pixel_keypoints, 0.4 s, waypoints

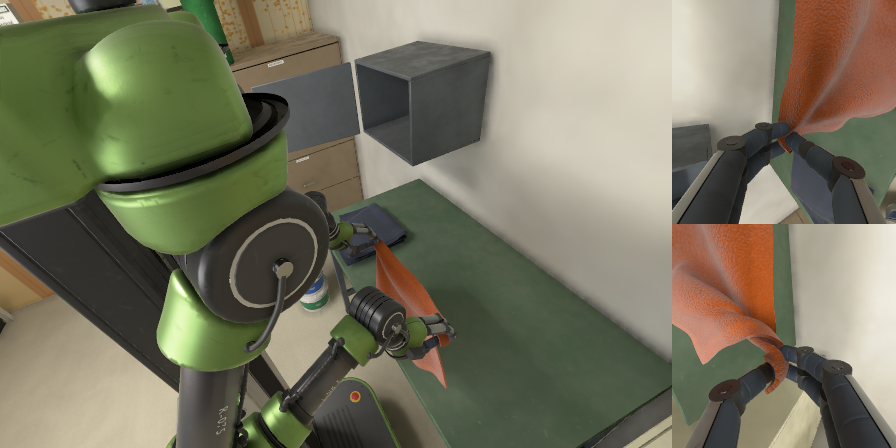R 236 238 661, 86 12 50, 36 -83 -42, 0, tips 0 -6 145, 12 4 146, -12 4 147. L 110 49 927, 86 12 50, -36 83 42, 0, tips 0 10 144, 12 -3 146, -12 -4 147. Base. Camera 935, -18 -76 -63

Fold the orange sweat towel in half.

R563669498602669498607659499t500526484i500481489m500477487 L498519499530529501534519497t500475486i500519490m500520489 B500500500
